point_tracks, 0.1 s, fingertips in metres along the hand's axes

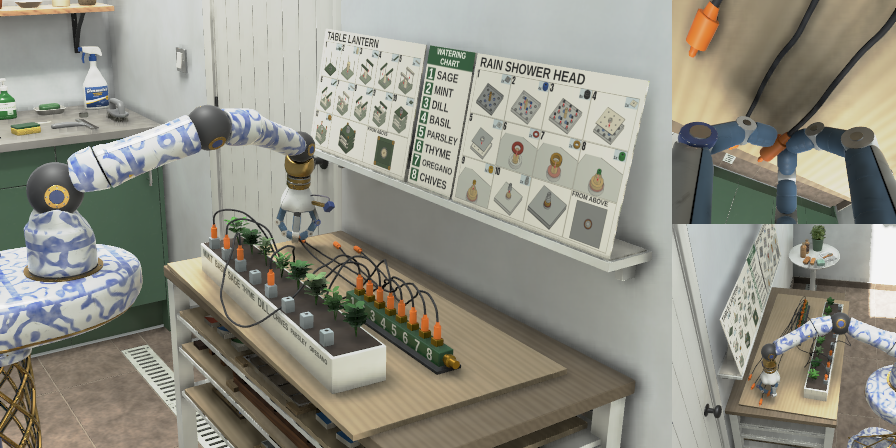R -101 42 2237, -6 92 39, -85 16 -50, 7, tips 0 -16 132, 6 7 131, -6 7 130. Base. Camera 1623, 0 -95 -31
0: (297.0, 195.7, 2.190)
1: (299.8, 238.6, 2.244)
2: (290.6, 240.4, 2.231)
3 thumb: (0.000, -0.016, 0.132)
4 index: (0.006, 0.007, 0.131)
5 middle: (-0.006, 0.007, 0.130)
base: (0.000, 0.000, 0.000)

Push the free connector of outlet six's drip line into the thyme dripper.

0: (297.0, 195.7, 2.190)
1: (298.7, 238.9, 2.242)
2: (291.8, 240.2, 2.232)
3 thumb: (0.000, -0.003, 0.125)
4 index: (-0.006, -0.003, 0.120)
5 middle: (0.005, -0.002, 0.120)
